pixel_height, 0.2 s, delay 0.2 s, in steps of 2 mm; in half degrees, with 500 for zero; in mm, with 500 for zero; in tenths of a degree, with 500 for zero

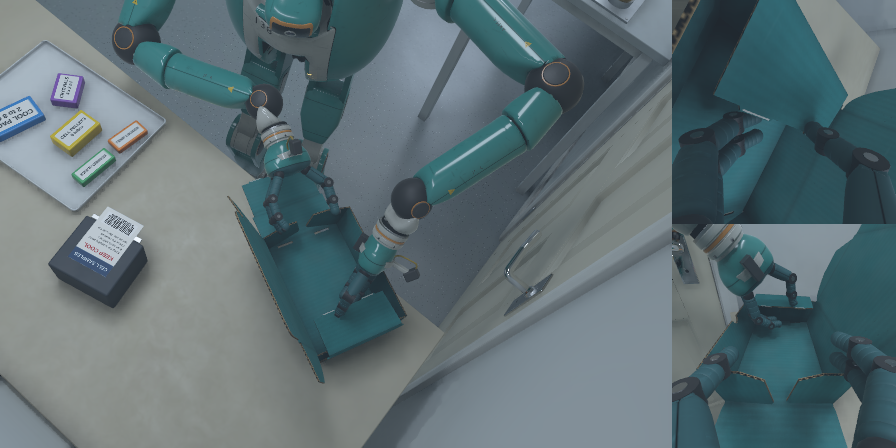R 119 1016 495, 41 24 -88, -89 -11 -44, 95, tips 0 -56 146, 12 55 146, -12 56 146. L 195 1045 339, -35 76 -55, -40 -65 -65, 42, tips 0 30 145, 12 -29 147, -12 -29 146. Base. Camera 1963, 15 89 42, 99 -17 0

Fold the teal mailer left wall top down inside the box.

R307215469500500500501t500500500i500500500m500500500 L345301459500500500499t500499500i500500500m500500501 B500500500
